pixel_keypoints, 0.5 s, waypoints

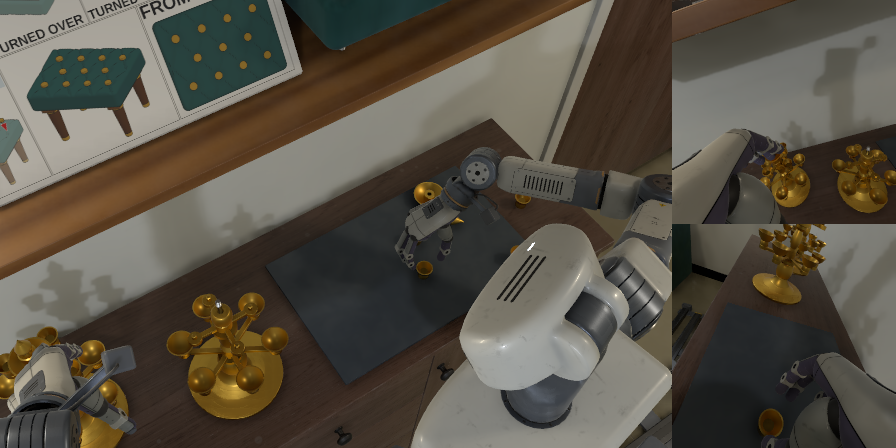R 180 69 1504, 5 73 68, -98 18 -13, 45, tips 15 17 124, 24 77 125, 6 77 125, -10 40 66, -21 39 59. L -276 191 872, 24 34 91, 68 61 -41, 96, tips 15 12 123, 21 -106 124, 4 -106 125, -13 -107 122, -28 -104 102. Base. Camera 1351, 1 -56 -83

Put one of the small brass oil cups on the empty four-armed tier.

R589499520600559519573567519t500500500i500500500m500499500r500500500l501500500 L201719500 B500500500
